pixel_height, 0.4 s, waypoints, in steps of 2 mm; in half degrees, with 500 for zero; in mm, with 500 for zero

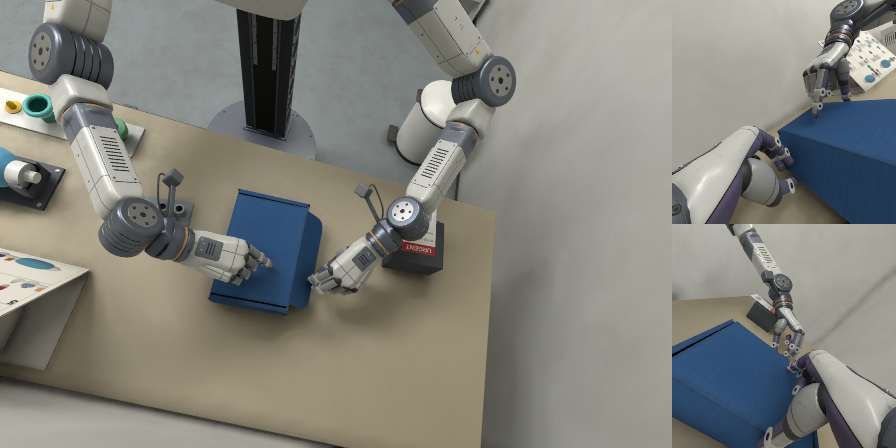R -52 731 158, 28 96 -5, 94 -29 -16, 68, tips 15 -11 123, 15 100 125, 6 44 74, -10 40 66, -22 39 60. L 103 766 140, -49 86 -15, 52 42 74, 14, tips 15 -32 125, 24 -61 126, 6 -61 125, -10 -40 66, -21 -39 59. Camera 1612, 17 93 32, 98 -18 0

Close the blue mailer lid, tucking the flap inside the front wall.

R243261440500500500491t500509502i500499500m500500500r500500500l500500500 L330277423501501499499t500500500i500501500m500500500r500500500l500500501
